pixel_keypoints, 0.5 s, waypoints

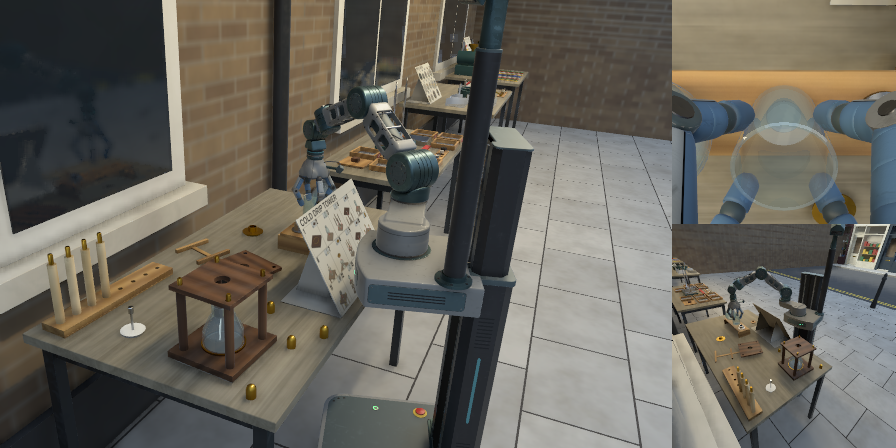R -82 -84 1990, -6 92 38, -92 10 -38, 67, tips 0 -43 157, 43 0 157, 0 43 157, -43 0 157. Base. Camera 835, 6 -92 -39

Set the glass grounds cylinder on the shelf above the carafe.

R477382472485430471466432474t500508498i487500496m500486496r513500497 B500500500
